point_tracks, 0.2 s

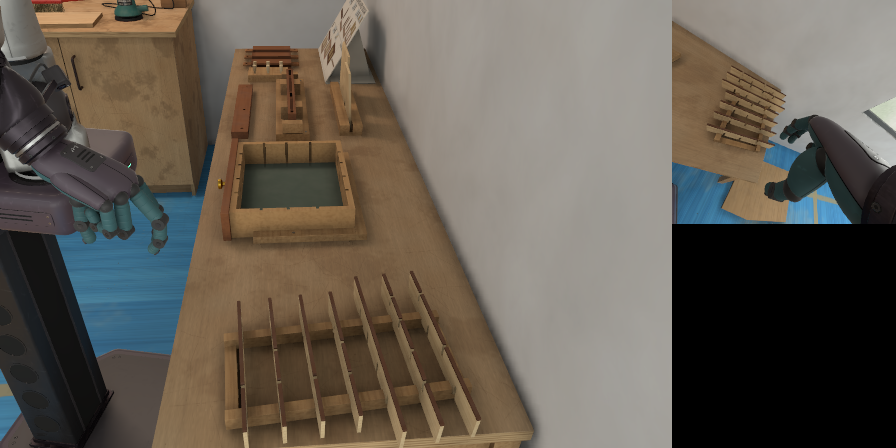R -268 16 678, -3 82 57, 99 8 -7, 70, tips 15 4 124, 24 88 126, 6 91 125, -10 40 67, -22 39 60. Base. Camera 724, 2 -82 -57
0: (99.9, 149.8, 0.610)
1: (86.3, 233.0, 0.681)
2: (155.9, 239.0, 0.675)
3: (0.015, 0.004, 0.124)
4: (0.024, 0.088, 0.126)
5: (0.006, 0.091, 0.125)
6: (-0.010, 0.040, 0.067)
7: (-0.022, 0.039, 0.060)
base: (0.000, 0.000, 0.000)

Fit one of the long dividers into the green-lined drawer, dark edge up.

0: (163.4, 169.8, 0.641)
1: (151.7, 248.7, 0.710)
2: (203.2, 251.9, 0.707)
3: (0.015, 0.017, 0.124)
4: (0.024, 0.077, 0.126)
5: (0.007, 0.078, 0.125)
6: (-0.010, 0.040, 0.066)
7: (-0.021, 0.039, 0.060)
